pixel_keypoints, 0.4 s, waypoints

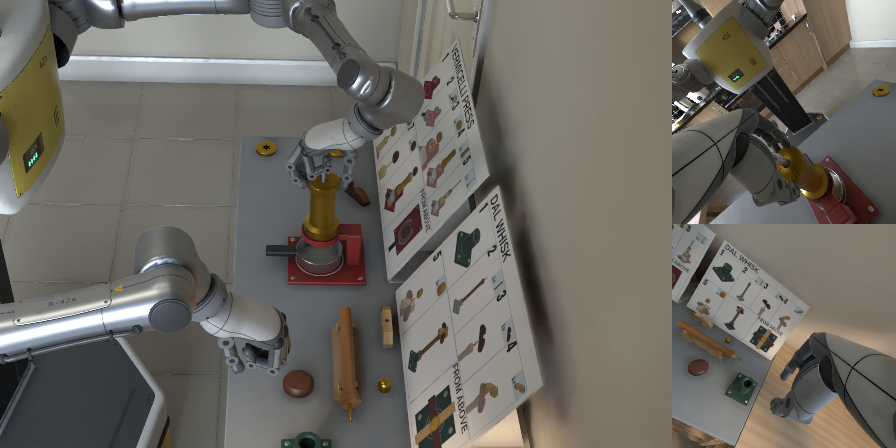R -110 193 1444, -5 74 68, 100 4 2, 17, tips 15 28 134, 17 74 135, 6 47 80, -11 43 71. L -22 -78 1841, -5 74 68, 99 11 -4, 52, tips 13 -16 134, 26 -84 135, 7 -83 135, -11 -46 60. Camera 1397, 5 -73 -68

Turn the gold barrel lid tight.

R420619500408707500432708500t500500500i500499500m500500500r500501499 L490351500508428505465436495t499505500i500495500m500495500r500500502
